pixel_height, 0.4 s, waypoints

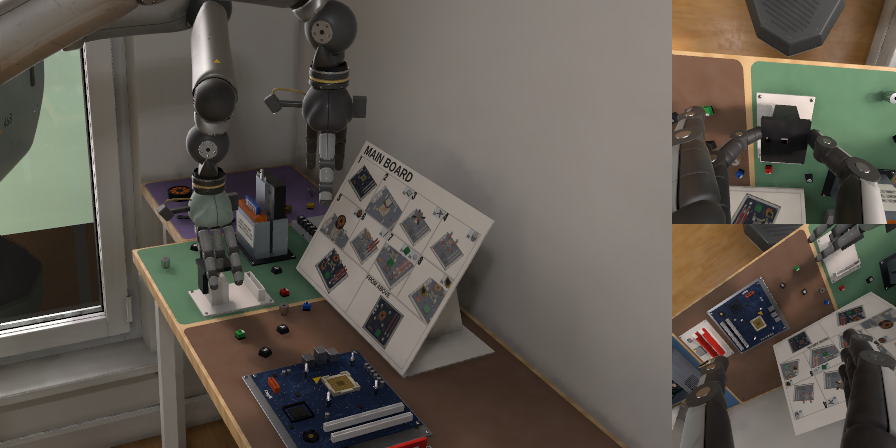R 5 484 1232, 0 100 0, -2 0 100, 126, tips 0 -75 145, 23 74 147, 0 74 147, -23 74 147. L -202 731 1404, 0 100 -1, -43 1 90, 47, tips 0 34 145, 23 -90 139, 0 -31 146, -23 -91 139. Base. Camera 818, 2 42 91, 100 -4 0

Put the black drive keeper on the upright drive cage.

R324176334i500500500m500500500r500500500 L217215166500500500485t500476493i500505504m500537486r500507504 B500500500
